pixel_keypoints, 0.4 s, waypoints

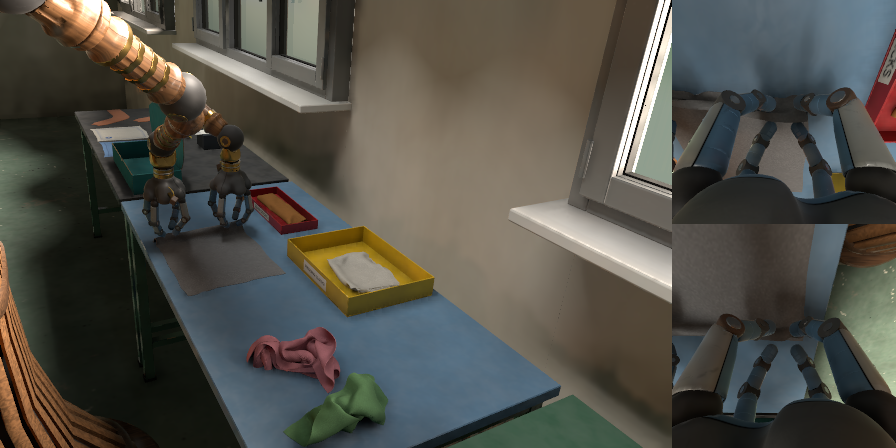R -535 14 1769, -9 89 45, -96 -20 20, 38, tips 0 -30 179, 25 0 179, 0 28 178, -28 0 180. L -350 -15 1863, -8 89 44, 29 -41 87, 42, tips 0 32 178, 29 0 178, 0 -29 178, -29 0 178. Base. Camera 808, 6 -91 -40

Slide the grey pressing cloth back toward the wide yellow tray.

R328451499342507497320499500t500491499i515500500m500511500r488500499 L395439500400482504389496495t500507500i510500501m500490501r489500501 B500500500
